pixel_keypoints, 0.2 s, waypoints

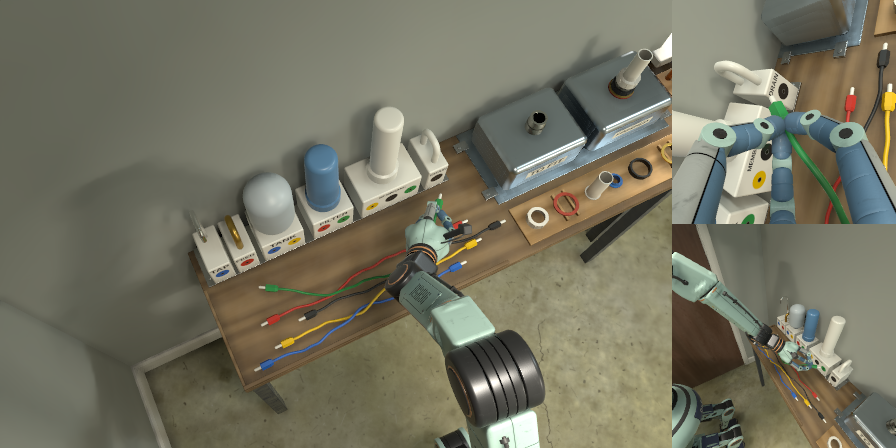R 211 -23 1345, 29 -55 78, 11 83 54, 2, tips 0 -7 144, 9 4 146, -10 3 146. Base. Camera 1414, -1 -36 -93

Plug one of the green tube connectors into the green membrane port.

R594531513598474512599483510t500501499i494498497m507498496 B500500500
